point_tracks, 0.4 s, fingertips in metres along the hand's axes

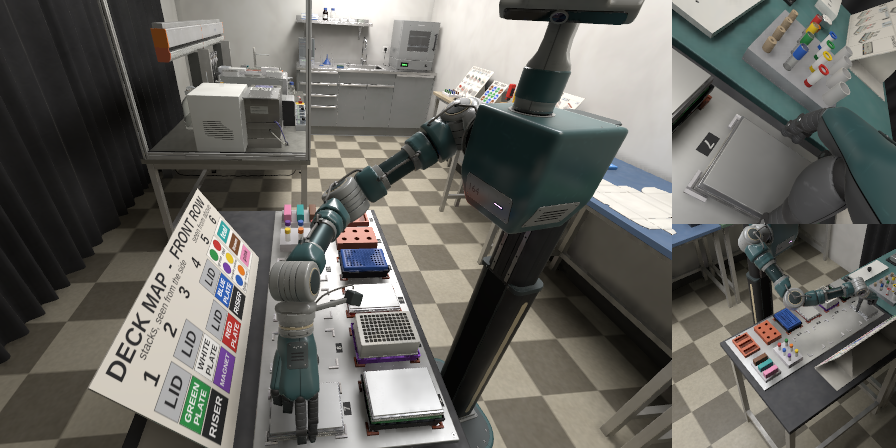R -53 318 565, -5 83 56, 10 56 -82, 95, tips 15 -8 124, 24 102 125, 7 102 125, -10 40 66, -22 39 60. Base. Camera 613, 5 -83 -55
0: (304.9, 361.2, 0.498)
1: (304.3, 370.3, 0.613)
2: (306.1, 436.5, 0.518)
3 thumb: (0.015, -0.008, 0.124)
4 index: (0.024, 0.102, 0.125)
5 middle: (0.007, 0.102, 0.125)
6 ring: (-0.010, 0.040, 0.066)
7 little: (-0.022, 0.039, 0.060)
base: (0.000, 0.000, 0.000)

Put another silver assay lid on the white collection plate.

0: (305.4, 366.7, 0.505)
1: (304.7, 378.0, 0.614)
2: (306.3, 436.2, 0.530)
3 thumb: (0.015, -0.001, 0.125)
4 index: (0.024, 0.093, 0.125)
5 middle: (0.007, 0.095, 0.125)
7 little: (-0.021, 0.039, 0.060)
